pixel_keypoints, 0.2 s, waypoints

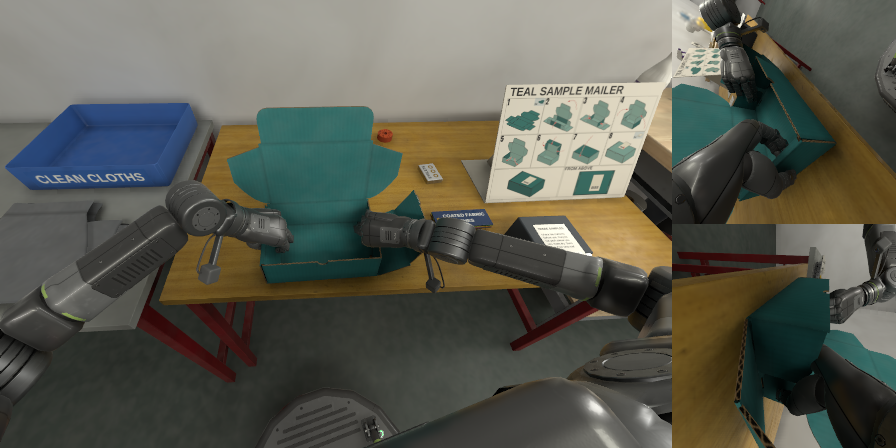R 81 5 683, -14 -26 95, -99 11 -12, 0, tips 12 40 124, 24 52 126, 7 51 124, -10 43 56, -22 42 51. L -150 51 631, -18 33 93, -98 2 -20, 18, tips 16 -31 124, 24 -65 125, 6 -64 125, -11 -43 56, -22 -41 51. Base. Head -17 48. Camera 572, 2 -63 -78

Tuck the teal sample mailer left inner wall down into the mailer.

R546526506535502505528504506t507536480i494480491m497485491r500500500l501500500 L432509504428532504438532501t503467485i498514496m499517493r500500500l501500499 B500500500 E501500
